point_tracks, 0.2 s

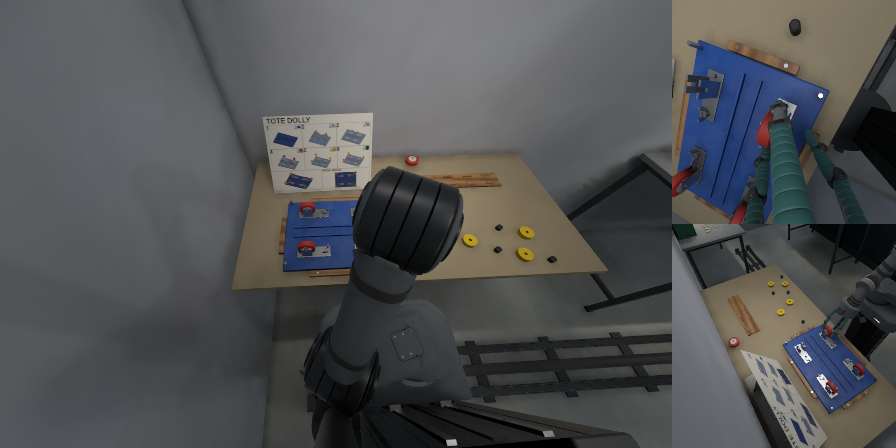R 150 76 744, 7 23 97, 92 37 -15, 69. Base. Camera 734, 0 -56 -83
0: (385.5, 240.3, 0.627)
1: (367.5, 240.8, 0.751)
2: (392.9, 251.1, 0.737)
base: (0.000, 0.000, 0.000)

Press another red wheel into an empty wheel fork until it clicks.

0: (384.5, 242.7, 0.638)
1: (368.3, 243.2, 0.761)
2: (390.7, 252.4, 0.748)
